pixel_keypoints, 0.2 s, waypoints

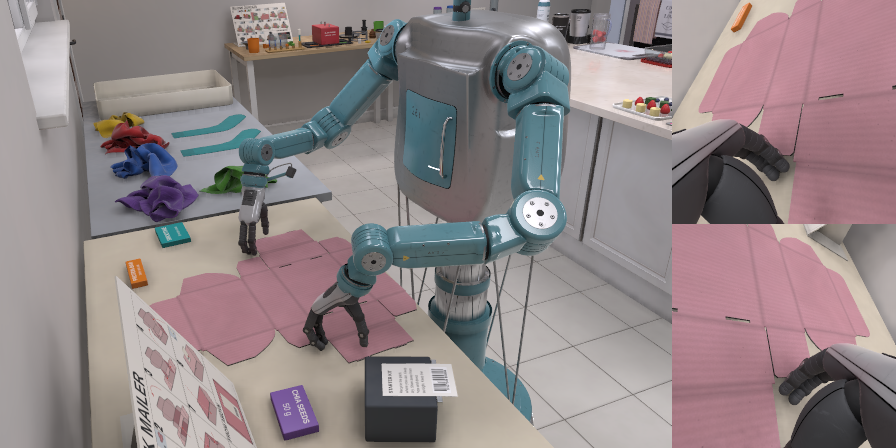R -195 41 1516, 10 79 60, -31 60 -74, 67, tips 15 6 125, 20 88 125, 4 88 125. L 12 220 1134, 22 90 36, 92 -7 -38, 67, tips 15 -5 125, 20 -87 125, 4 -88 125. Base. Camera 718, -3 -90 -44

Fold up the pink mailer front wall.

R420461516435501517420535514t500500500i501500500m500500500 L496580526533660524488661526t500500500i501498499m500500500 B500500500
